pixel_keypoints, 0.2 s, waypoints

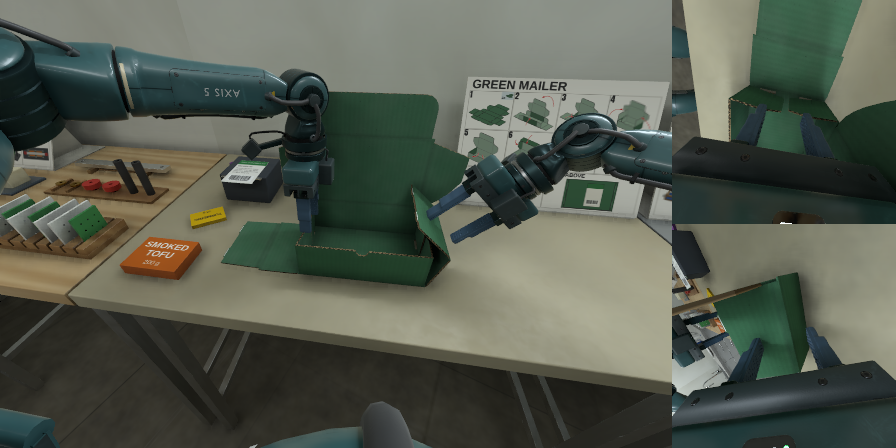R 195 1 468, -66 52 53, 73 59 33, 61. L -50 -13 498, -1 81 59, 15 -58 80, 48. Base. Head 9 38. Camera 381, 0 -79 -62

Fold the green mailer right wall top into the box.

R647432498571483524607518511 L469406516477479516467513508 B500500500
